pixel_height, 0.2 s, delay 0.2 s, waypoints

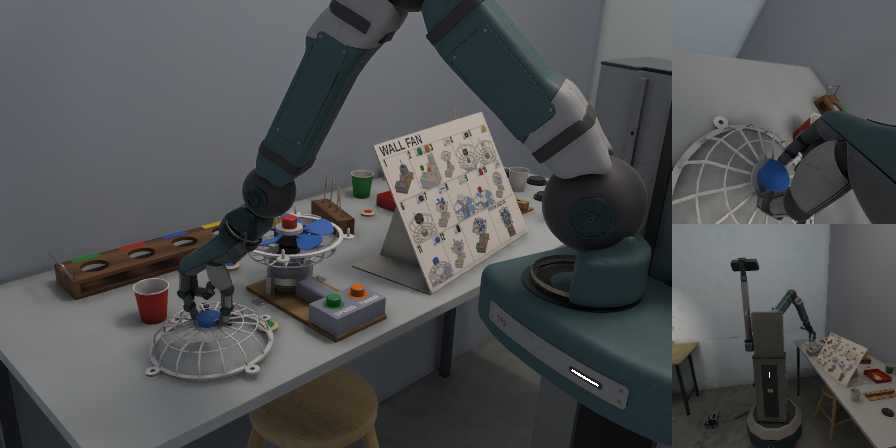R -190 519 920, 4 100 -2, -92 5 38, 23, tips 16 20 125, 16 72 126, 6 43 74. Base. Camera 580, 1 37 93, 100 -2 0

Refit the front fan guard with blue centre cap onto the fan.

R207313061500500500483t501523495i502478494m500500497 B500500500
